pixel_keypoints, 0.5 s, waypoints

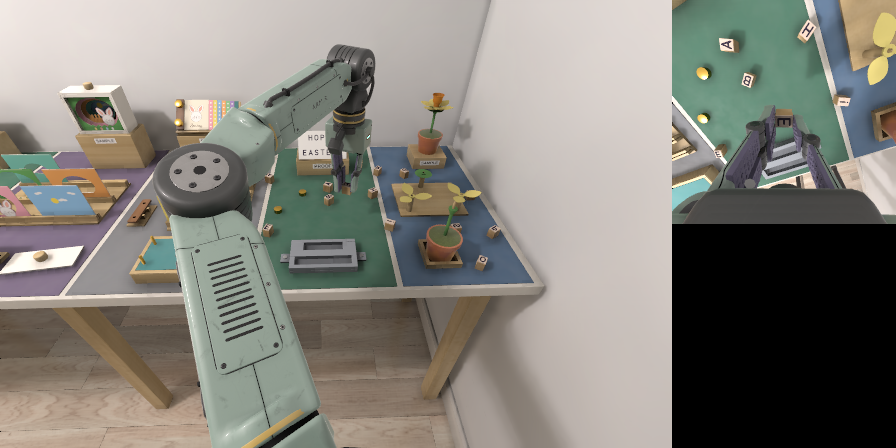R 25 -96 724, 0 75 66, 93 25 -28, 21. Base. Camera 514, 0 -75 -66

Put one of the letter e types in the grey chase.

R510412363507482389512497366 B500500500
